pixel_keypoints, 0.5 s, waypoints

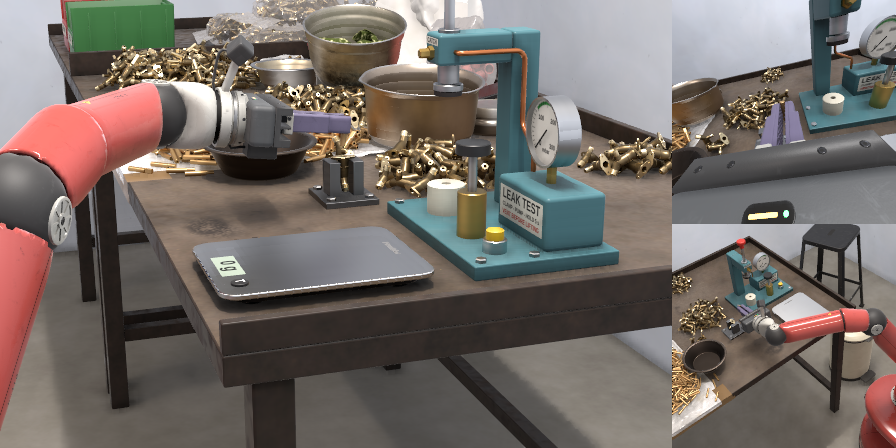R 3 -122 1355, 95 2 30, 29 25 -92, 6. Camera 1145, -1 -96 -29

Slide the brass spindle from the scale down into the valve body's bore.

R406376540498358531502362535
